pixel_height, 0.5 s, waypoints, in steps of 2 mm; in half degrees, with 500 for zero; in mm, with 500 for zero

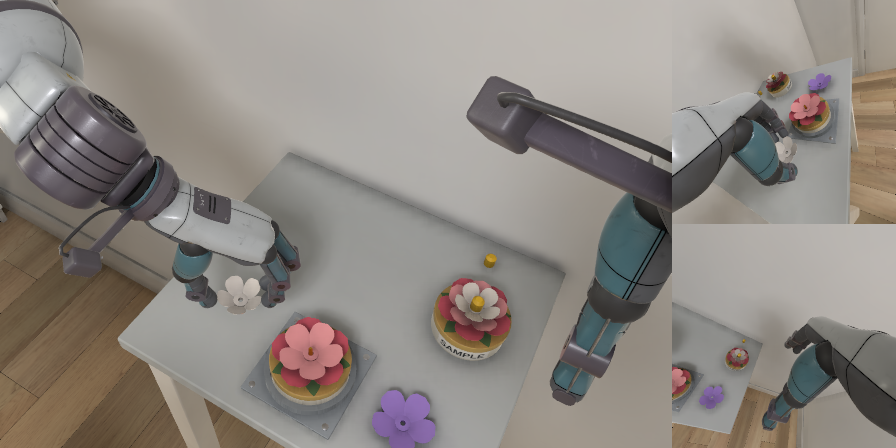R 196 317 205, 0 100 0, 61 0 79, 119, tips 21 -14 152, 30 130 154, 6 130 155. L -91 585 372, 1 100 0, -99 1 -13, 50, tips 21 -22 153, 30 -92 155, 6 -91 155. Camera 1459, 3 77 63, 100 -4 0

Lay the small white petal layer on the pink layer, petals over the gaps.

R617296571500500500500 L292321450499534499498t500498501i500501500m500501500
